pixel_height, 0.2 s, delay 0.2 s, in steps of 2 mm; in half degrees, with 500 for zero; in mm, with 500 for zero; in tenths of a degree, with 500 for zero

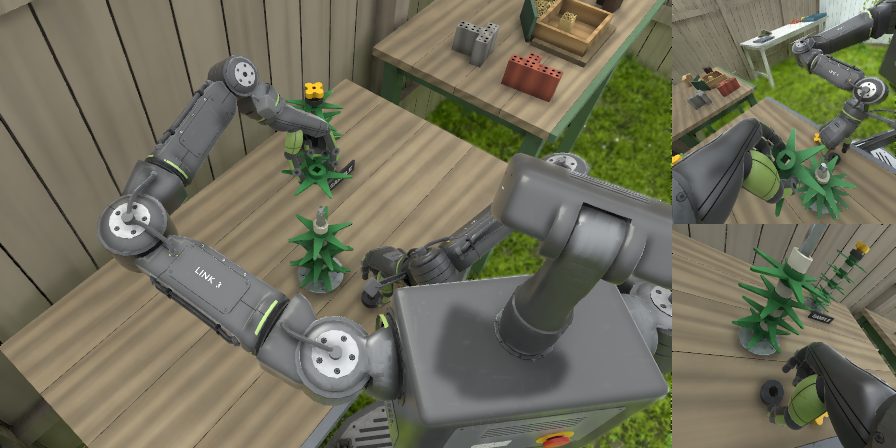R 99 924 531, -13 99 -7, -41 1 91, 35, tips 15 13 124, 15 81 126, 6 43 74, -10 40 66, -22 39 60. L -19 704 647, 17 91 -37, -90 -1 -43, 27, tips 15 -18 124, 15 -76 126, 6 -45 63, -10 -43 56, -22 -41 51. Base. Camera 1730, 2 80 60, 100 -2 0

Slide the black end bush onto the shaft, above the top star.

R372287403500500500501t500500500i500500500m500500499r500500499l500500500 L320177511500510499485t501490499i501510499m500500500r500500500l500500500 B500500500
